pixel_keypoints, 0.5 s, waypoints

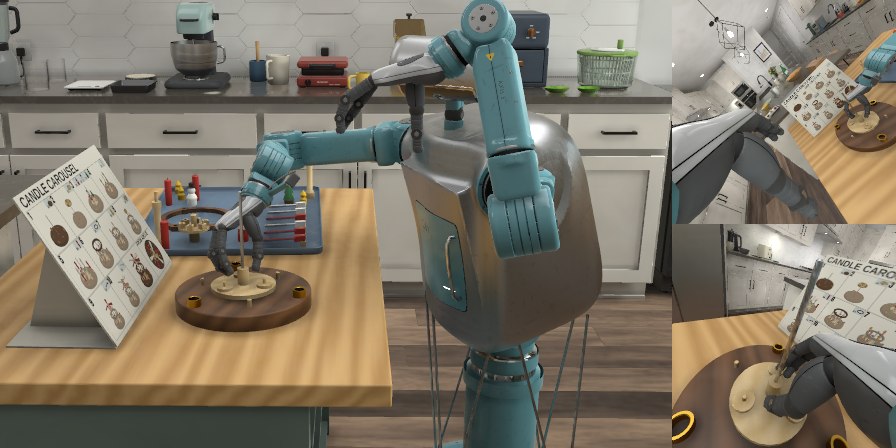R -180 81 1606, 18 98 -12, -89 11 -45, 39, tips 16 20 124, 23 74 126, 7 74 125. L 67 -134 1265, -25 91 32, 96 28 -4, 96, tips 15 12 123, 21 -106 124, 4 -106 125. Base. Camera 626, 0 -96 -30

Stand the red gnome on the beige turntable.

R390399515415486517384492516t500500500i500500500m500500500 L565249500 B500500500
